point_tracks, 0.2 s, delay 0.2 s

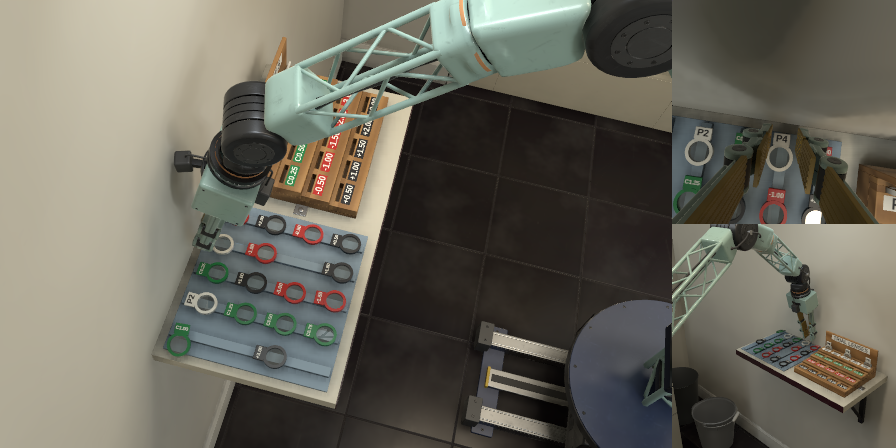R -215 9 1243, -33 41 85, 23 -84 49, 34. Base. Camera 1146, 6 -48 -87
0: (221.3, 197.2, 1.141)
1: (202.5, 241.8, 1.230)
2: (212.4, 214.9, 1.256)
base: (0.000, 0.000, 0.000)

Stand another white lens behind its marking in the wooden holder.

0: (219.8, 201.9, 1.152)
1: (201.2, 245.7, 1.242)
2: (211.0, 219.0, 1.268)
